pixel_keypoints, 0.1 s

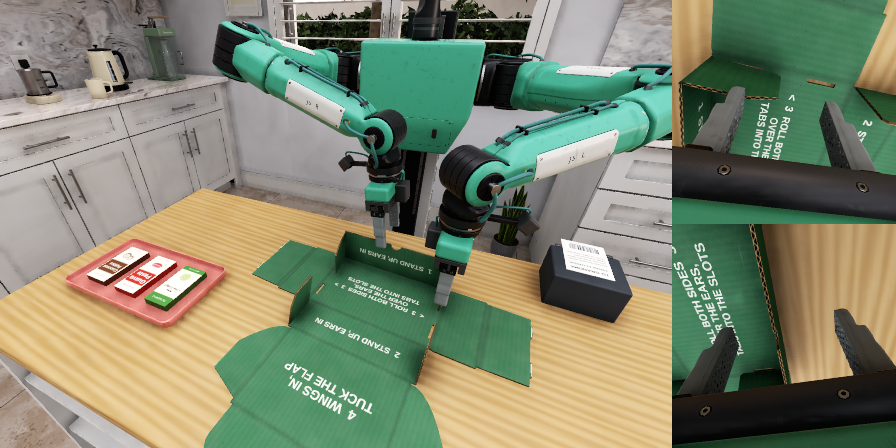R 111 15 674, 12 87 47, 44 -48 76, 80. L 193 107 558, 0 84 53, -43 48 -76, 63. Base. Camera 471, 0 -85 -53

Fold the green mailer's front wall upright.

R548443510542538510558503508 L621508510603616505611570511 B500500500
